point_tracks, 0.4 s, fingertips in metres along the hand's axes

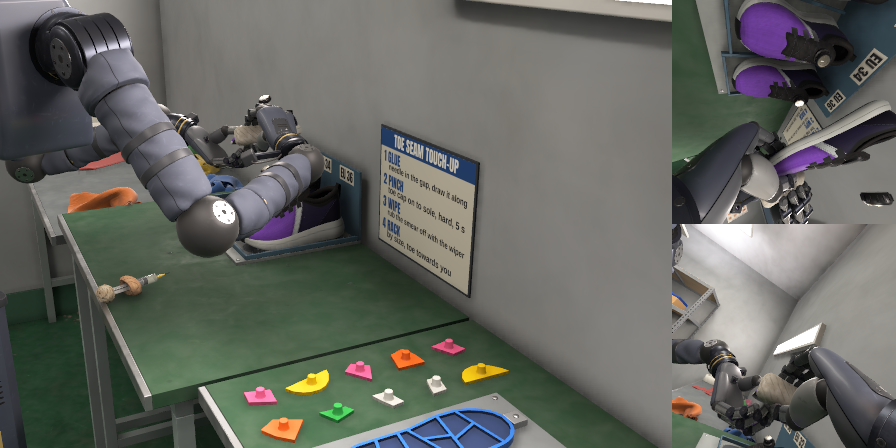R -175 -188 1598, -47 13 87, -12 -99 8, 32, tips 12 21 124, 20 68 126, 4 69 125, -13 69 122, -28 64 110. L -184 -180 1647, 89 -24 -38, -31 -94 -14, 17, tips 15 -30 124, 21 -63 124, 4 -62 124, -13 -58 121, -28 -62 109. Base. Camera 1504, 0 -94 -34
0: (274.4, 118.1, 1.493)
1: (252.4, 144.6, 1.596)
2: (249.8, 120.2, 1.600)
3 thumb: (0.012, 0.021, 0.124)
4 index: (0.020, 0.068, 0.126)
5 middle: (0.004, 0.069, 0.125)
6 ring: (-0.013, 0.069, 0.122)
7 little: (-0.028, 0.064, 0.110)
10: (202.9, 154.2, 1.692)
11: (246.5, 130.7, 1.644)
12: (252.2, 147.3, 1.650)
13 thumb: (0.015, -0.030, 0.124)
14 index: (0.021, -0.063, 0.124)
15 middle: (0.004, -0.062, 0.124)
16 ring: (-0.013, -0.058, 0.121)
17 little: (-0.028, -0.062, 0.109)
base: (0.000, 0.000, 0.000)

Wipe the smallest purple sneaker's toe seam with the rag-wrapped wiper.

0: (287.1, 115.0, 1.510)
1: (262.8, 138.7, 1.611)
2: (260.8, 121.6, 1.614)
3 thumb: (0.016, 0.051, 0.115)
4 index: (0.020, 0.052, 0.121)
5 middle: (0.005, 0.060, 0.123)
6 ring: (-0.012, 0.063, 0.121)
7 little: (-0.028, 0.063, 0.110)
10: (204.0, 153.4, 1.691)
11: (248.6, 132.8, 1.644)
12: (252.0, 142.6, 1.647)
13 thumb: (0.014, -0.056, 0.114)
14 index: (0.020, -0.047, 0.119)
15 middle: (0.004, -0.050, 0.118)
16 ring: (-0.012, -0.057, 0.121)
17 little: (-0.028, -0.063, 0.109)
